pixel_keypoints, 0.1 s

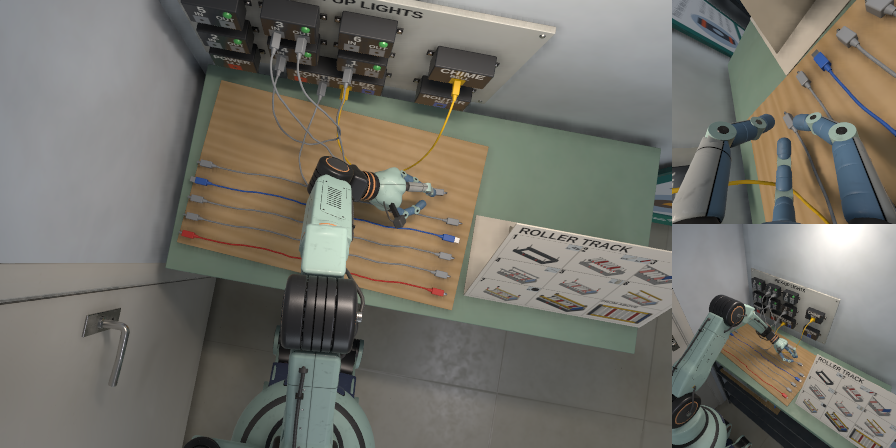R 195 -66 1094, 82 7 56, -57 14 81, 25, tips 0 -21 146, 18 10 147, -18 11 146. Base. Camera 2015, 2 -8 -100

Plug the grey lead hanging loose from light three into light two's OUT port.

R548436516596447512580450517i500500500m500500501
